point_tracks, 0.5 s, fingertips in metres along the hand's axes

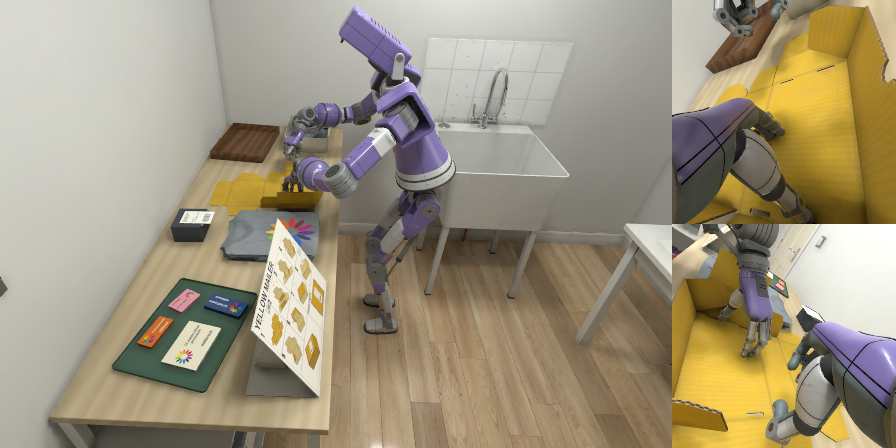R -198 -293 1875, -14 90 42, -45 32 -84, 26, tips 16 18 106, 16 75 107, 6 44 75, -10 40 66. L -175 -119 1784, -2 82 57, 54 49 -69, 94, tips 15 7 125, 21 -100 125, 3 -105 125, -12 -101 121. Base. Camera 1796, 3 -80 -60
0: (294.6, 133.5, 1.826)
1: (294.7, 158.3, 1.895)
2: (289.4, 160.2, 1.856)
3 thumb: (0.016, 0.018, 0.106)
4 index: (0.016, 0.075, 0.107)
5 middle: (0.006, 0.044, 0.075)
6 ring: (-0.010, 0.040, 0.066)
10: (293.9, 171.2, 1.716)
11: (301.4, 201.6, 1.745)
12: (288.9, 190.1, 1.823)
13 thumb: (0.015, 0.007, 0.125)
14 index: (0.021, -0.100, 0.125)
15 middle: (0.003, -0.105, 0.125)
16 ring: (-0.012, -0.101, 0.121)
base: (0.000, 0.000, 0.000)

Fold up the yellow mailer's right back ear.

0: (278.5, 138.8, 1.878)
1: (280.3, 161.7, 1.956)
2: (277.4, 164.9, 1.917)
3 thumb: (0.016, 0.020, 0.107)
4 index: (0.016, 0.074, 0.108)
10: (294.0, 173.2, 1.721)
11: (301.4, 202.6, 1.751)
12: (290.7, 193.5, 1.821)
15 middle: (0.006, -0.089, 0.127)
